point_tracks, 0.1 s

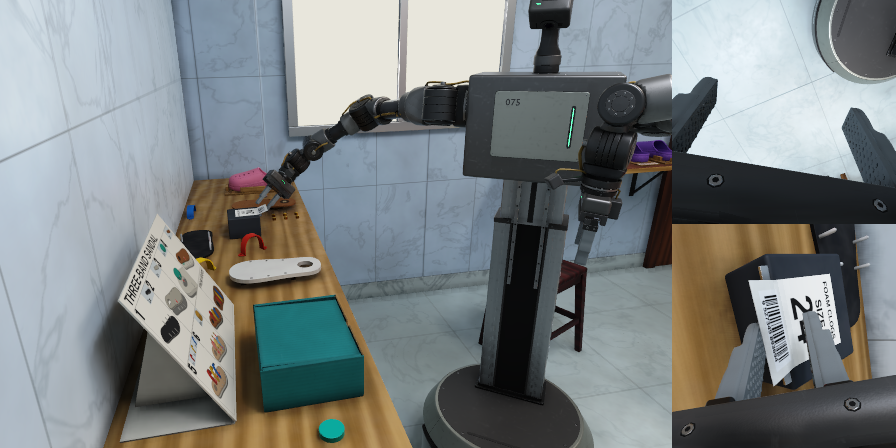R -262 -69 1715, -57 78 -26, -67 -63 -40, 30. L 498 50 972, -7 92 38, 43 -31 85, 98. Base. Camera 611, -2 -94 -34
0: (282.2, 178.5, 1.746)
1: (267.0, 208.1, 1.725)
2: (256.9, 199.2, 1.705)
10: (596.4, 191.4, 0.926)
11: (580.2, 237.6, 1.021)
12: (580.3, 258.4, 0.922)
base: (0.000, 0.000, 0.000)

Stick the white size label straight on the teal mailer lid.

0: (282.1, 178.4, 1.746)
1: (264.0, 205.4, 1.719)
2: (260.0, 201.8, 1.711)
10: (596.6, 191.4, 0.926)
11: (580.3, 237.6, 1.021)
12: (580.5, 258.4, 0.922)
